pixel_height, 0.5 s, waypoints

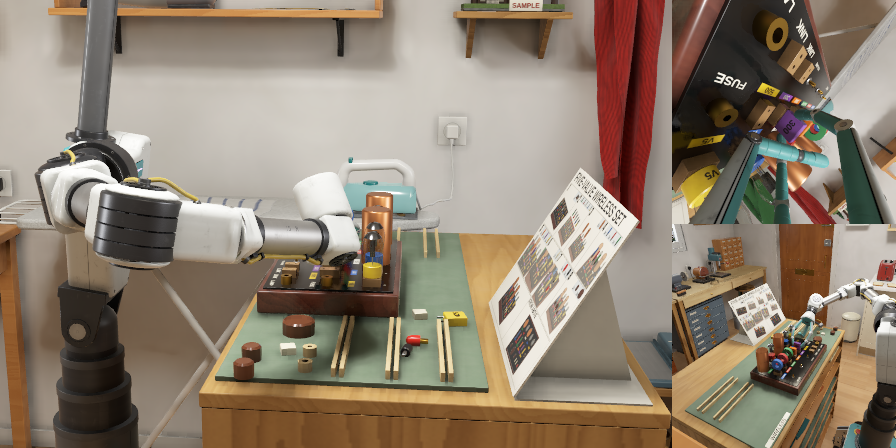R -3 437 1594, 6 53 85, -5 -84 53, 54, tips 0 54 154, 22 11 205, -21 7 204. Base. Camera 527, 0 23 97, 100 -1 0

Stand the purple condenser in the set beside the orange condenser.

R331254090500500500527t500500500i519510499m479512499 B500499500
